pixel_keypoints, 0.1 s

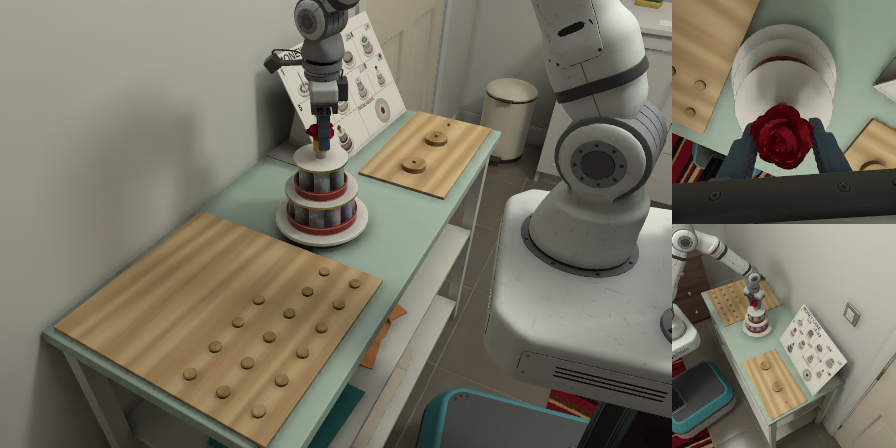R -24 -167 999, 0 79 62, -8 -62 78, 46. Base. Camera 1447, 0 -79 -62

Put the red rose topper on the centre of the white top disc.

R484281501480381505492360497 B500500500
